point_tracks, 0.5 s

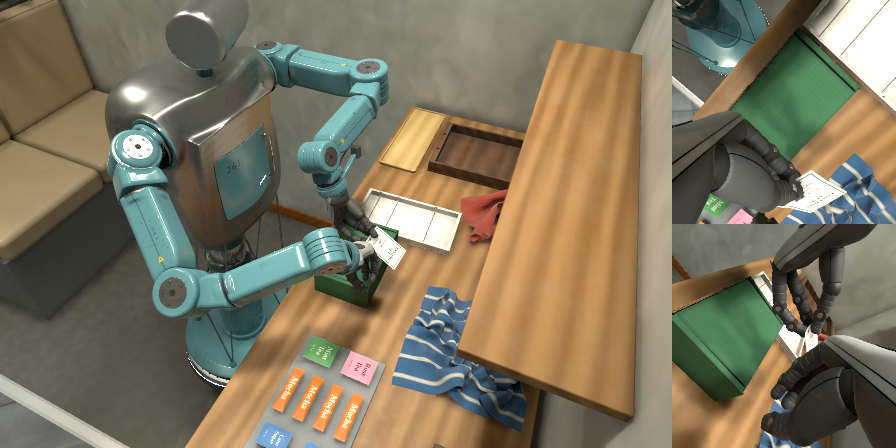R 62 125 1026, 24 75 62, 46 -65 60, 16, tips 15 32 125, 21 62 125, 4 62 125. L 78 25 1074, 77 63 4, 42 -46 -78, 0, tips 15 -39 125, 21 -50 125, 4 -53 125. Base. Camera 965, 0 -70 -71
0: (351.6, 240.3, 0.952)
1: (360.0, 286.4, 1.015)
2: (367.0, 274.5, 1.037)
3: (0.015, 0.032, 0.125)
4: (0.021, 0.062, 0.125)
5: (0.004, 0.062, 0.125)
10: (328.6, 200.3, 1.069)
11: (371.5, 232.0, 1.067)
12: (367.3, 235.8, 1.082)
13: (0.015, -0.039, 0.125)
14: (0.021, -0.050, 0.125)
15: (0.004, -0.053, 0.125)
base: (0.000, 0.000, 0.000)

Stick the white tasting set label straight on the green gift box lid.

0: (350.4, 239.4, 0.952)
1: (359.0, 285.6, 1.015)
2: (366.0, 273.7, 1.037)
3: (0.015, 0.031, 0.125)
10: (327.6, 199.6, 1.070)
11: (370.5, 231.1, 1.066)
12: (366.4, 235.1, 1.082)
13: (0.017, -0.046, 0.123)
14: (0.021, -0.052, 0.125)
15: (0.004, -0.052, 0.124)
base: (-0.089, -0.004, 0.076)
